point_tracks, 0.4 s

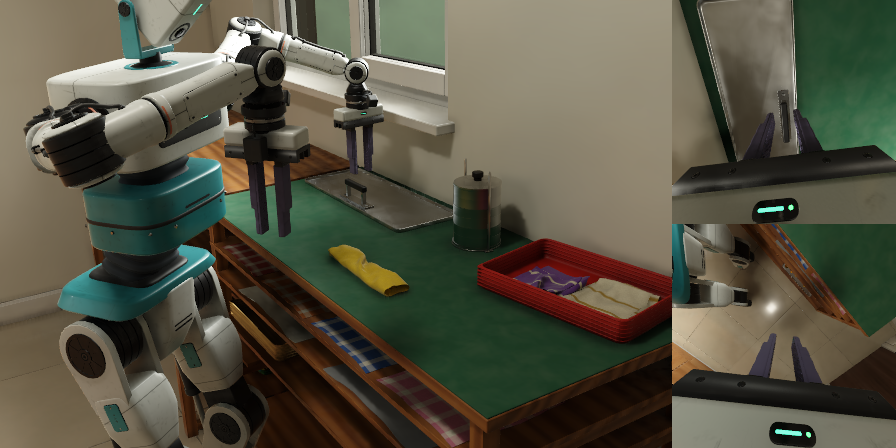R -102 4 1248, 5 93 35, 91 11 -40, 29. L 67 -152 2061, 5 94 35, -84 23 -49, 35. Base. Camera 702, -5 -93 -35
0: (266.6, 154.5, 1.206)
1: (259.2, 224.0, 1.258)
2: (285.9, 227.3, 1.238)
10: (358.1, 122.8, 2.019)
11: (351.5, 168.6, 2.048)
12: (368.5, 164.6, 2.075)
base: (0.000, 0.000, 0.000)

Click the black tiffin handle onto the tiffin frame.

0: (266.7, 154.4, 1.206)
1: (259.3, 224.0, 1.258)
2: (285.9, 227.3, 1.238)
10: (352.9, 136.1, 2.061)
11: (346.1, 180.6, 2.092)
12: (363.4, 176.7, 2.116)
